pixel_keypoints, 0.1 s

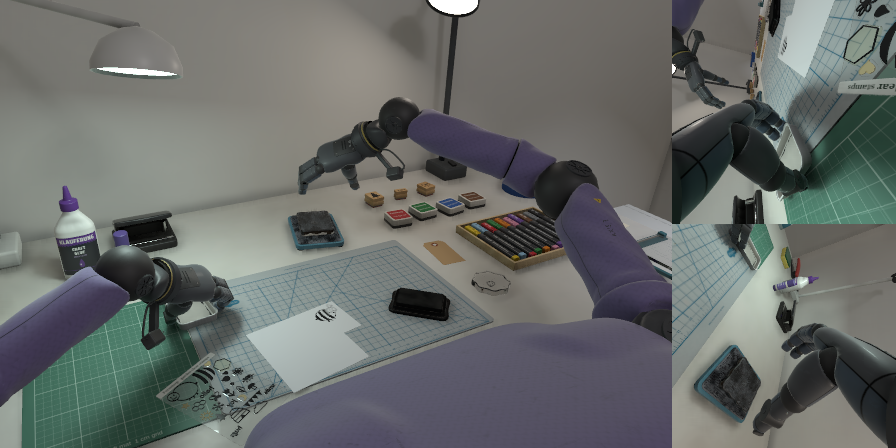R -14 -75 1023, -15 50 85, -98 1 -18, 83, tips 17 -12 104, 26 92 107, 7 92 107. L -228 137 849, -30 51 81, -82 30 -49, 59, tips 16 -4 106, 26 -79 107, 7 -79 107. Camera 535, 2 -89 -45

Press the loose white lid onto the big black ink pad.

R502383499t500500500m500500500 L365578500339637505376616495t503467495i500524496m500512499
